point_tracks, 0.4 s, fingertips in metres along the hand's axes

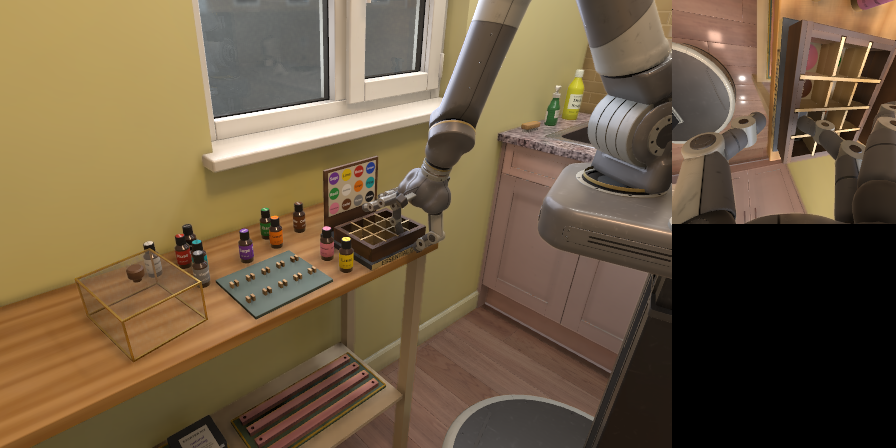R 171 25 1032, -20 74 64, -63 -60 50, 39, tips 0 -35 176, 30 119 162, 0 27 177, -30 125 157. Base. Camera 543, -1 -89 -45
0: (424.4, 193.4, 0.955)
1: (416.8, 241.3, 1.017)
2: (398.7, 226.0, 1.046)
3 thumb: (0.000, -0.035, 0.176)
4 index: (0.030, 0.119, 0.162)
5 middle: (0.000, 0.027, 0.177)
6 ring: (-0.030, 0.125, 0.157)
base: (0.000, 0.000, 0.000)

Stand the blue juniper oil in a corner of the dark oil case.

0: (425.7, 157.3, 0.927)
1: (420.7, 210.7, 0.985)
2: (396.5, 193.1, 1.020)
3 thumb: (0.000, -0.040, 0.176)
4 index: (0.030, 0.124, 0.156)
5 middle: (0.000, 0.037, 0.178)
